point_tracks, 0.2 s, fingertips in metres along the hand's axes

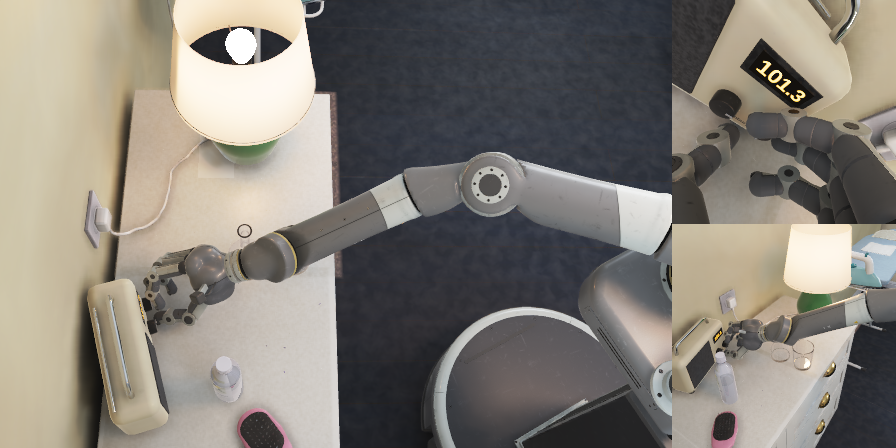R -355 127 1395, -92 26 28, -34 -89 -31, 34, tips 0 -60 176, 30 -20 143, 0 -3 169, -30 -20 143. Camera 1423, 8 -41 -91
0: (204.8, 274.3, 1.361)
1: (156.1, 301.3, 1.403)
2: (144.3, 277.3, 1.387)
3 thumb: (0.000, -0.060, 0.176)
4 index: (0.030, -0.020, 0.143)
5 middle: (0.000, -0.003, 0.169)
6 ring: (-0.030, -0.020, 0.143)

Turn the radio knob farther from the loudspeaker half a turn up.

0: (212.9, 273.4, 1.354)
1: (163.7, 300.3, 1.396)
2: (152.1, 276.6, 1.380)
3 thumb: (0.000, -0.059, 0.176)
4 index: (0.030, -0.020, 0.144)
6 ring: (-0.030, -0.020, 0.144)
